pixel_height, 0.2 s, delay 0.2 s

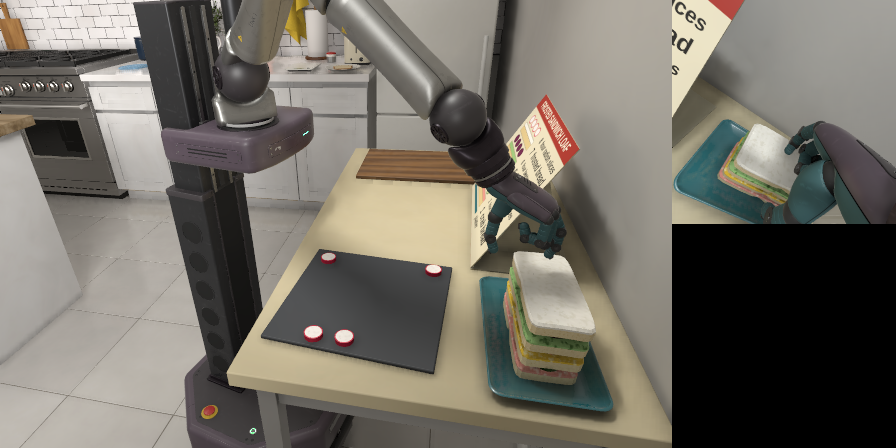R 275 374 590, 0 100 0, 96 0 -29, 44, tips 15 5 123, 15 86 122, 6 43 74, -10 40 66, -21 39 60. Base. Camera 522, -2 47 88, 100 4 0

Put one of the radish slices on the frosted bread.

R468228140501523501487t500509487i501493488m500500500r500500500l500500500 B500500500
